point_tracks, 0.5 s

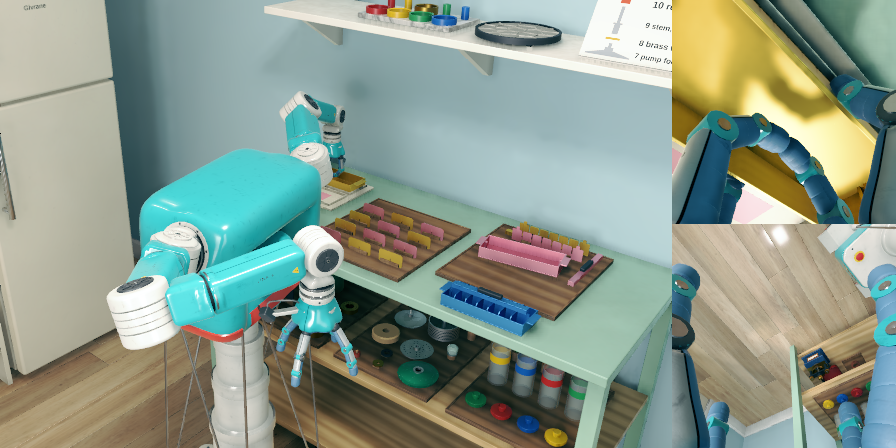R -35 236 1328, -2 90 44, 46 -39 80, 126, tips 0 -73 123, 72 0 123, 0 72 123, -72 0 123. L -14 -161 2523, -1 90 44, 62 -33 71, 77, tips 0 46 123, 5 0 112, 0 -44 123, -5 0 112. Base. Camera 1006, 2 -90 -44
0: (316.0, 298.7, 1.275)
1: (294.6, 379.4, 1.269)
2: (334.5, 335.6, 1.386)
3: (0.000, -0.073, 0.123)
4: (0.072, 0.000, 0.123)
5: (0.000, 0.072, 0.123)
6: (-0.072, 0.000, 0.123)
10: (331.2, 141.3, 2.471)
11: (339.7, 171.0, 2.558)
12: (321.6, 179.4, 2.489)
13: (0.000, 0.046, 0.123)
14: (0.005, 0.000, 0.112)
15: (0.000, -0.044, 0.123)
16: (-0.005, 0.000, 0.112)
base: (0.000, 0.000, 0.000)

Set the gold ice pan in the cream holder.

0: (316.0, 298.6, 1.275)
1: (294.6, 379.2, 1.270)
2: (334.5, 335.5, 1.386)
10: (330.9, 141.9, 2.471)
11: (339.6, 171.5, 2.559)
12: (320.9, 180.1, 2.488)
13: (0.000, 0.049, 0.123)
14: (0.007, 0.000, 0.113)
15: (0.000, -0.046, 0.123)
16: (-0.007, 0.000, 0.113)
